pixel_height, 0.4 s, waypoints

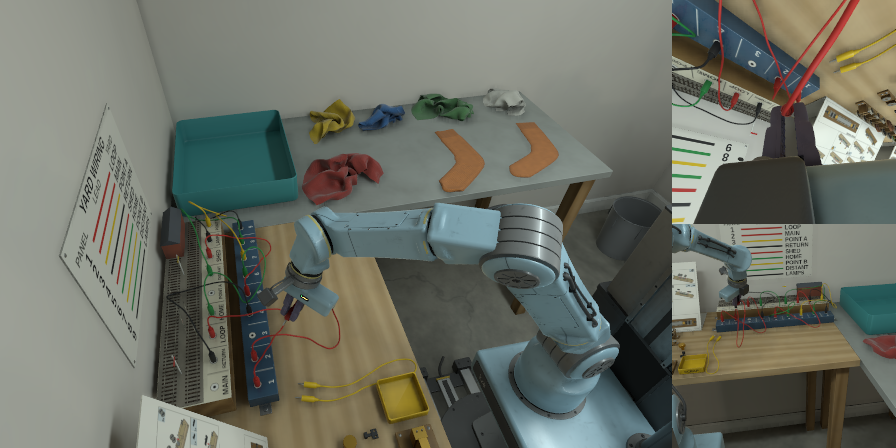R -93 711 493, -35 92 -19, 84 22 -49, 10. Base. Camera 865, 0 69 72, 100 0 0

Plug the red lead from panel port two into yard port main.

R266319173533429497490 B500500500
